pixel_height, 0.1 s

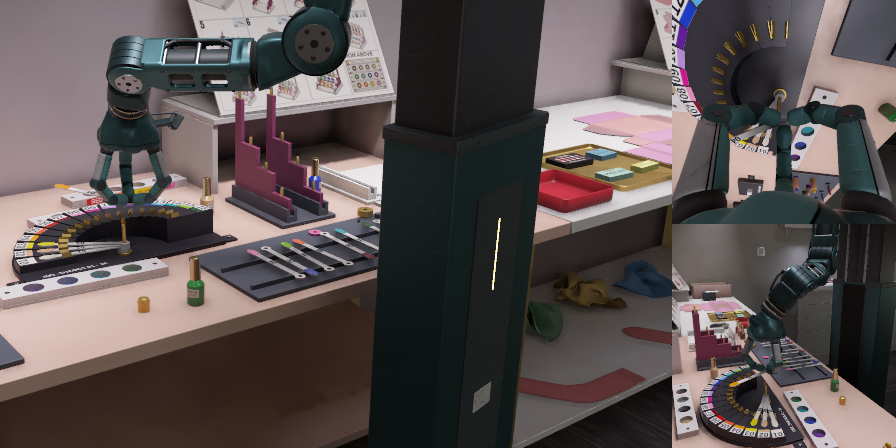R -304 473 1402, -2 100 1, 31 2 -95, 10, tips 0 -13 136, 11 7 137, -12 7 136. Base. Camera 564, 1 33 94, 100 -4 0

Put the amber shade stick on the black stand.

R125206086499485499490t500503498i496497497m504497497 B500500500
